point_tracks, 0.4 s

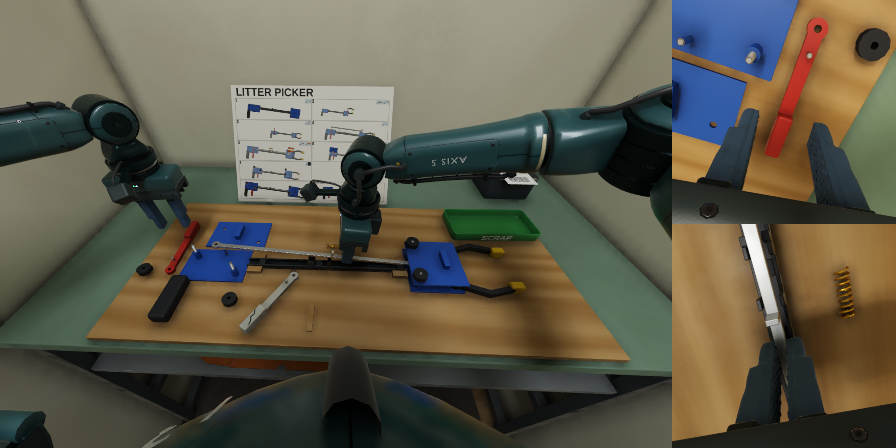R 23 62 502, -10 73 68, 4 -68 73, 7. L -337 -6 514, 1 71 70, -100 6 -5, 38. Base. Head 2 43. Camera 441, 0 -73 -68
0: (355.4, 207.8, 0.421)
1: (346.3, 258.7, 0.492)
2: (346.4, 248.5, 0.512)
10: (139.3, 170.2, 0.429)
11: (157.4, 220.9, 0.512)
12: (186.2, 219.3, 0.515)
base: (0.000, 0.000, 0.000)
head: (0.041, 0.751)

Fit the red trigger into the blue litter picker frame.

0: (355.4, 207.5, 0.420)
1: (346.4, 257.3, 0.494)
2: (346.4, 249.6, 0.509)
10: (146.5, 183.9, 0.454)
11: (163.3, 228.9, 0.540)
12: (189.7, 229.0, 0.539)
